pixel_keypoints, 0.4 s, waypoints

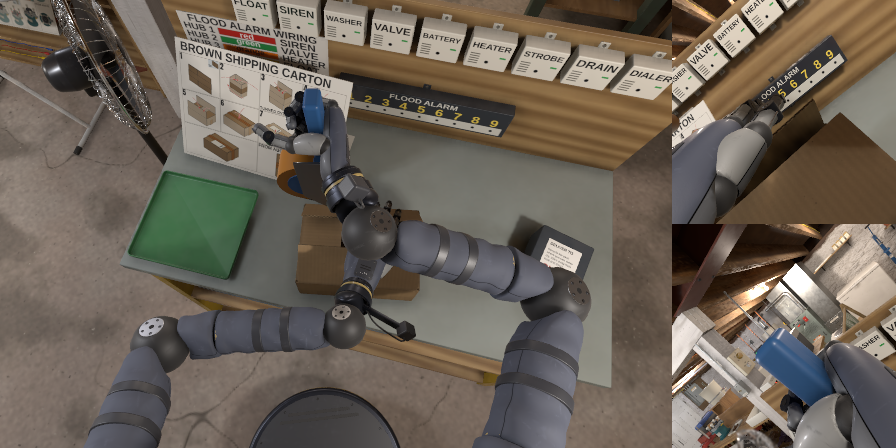R -85 -165 599, -89 -41 18, 44 -88 17, 12, tips 15 8 124, 18 31 84, 6 39 65, -9 33 63, -16 23 84. L 88 65 882, 16 -4 99, -29 95 9, 29, tips 56 -104 74, 27 -143 97, 4 -153 102, -18 -145 97, -40 -123 85. Base. Camera 992, -1 -37 -93

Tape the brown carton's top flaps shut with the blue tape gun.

R470383518392355526403324526i500500501m500502496r500502496l502500499 L548558505547564504555526503t500500500m500500500r500501500l500500500
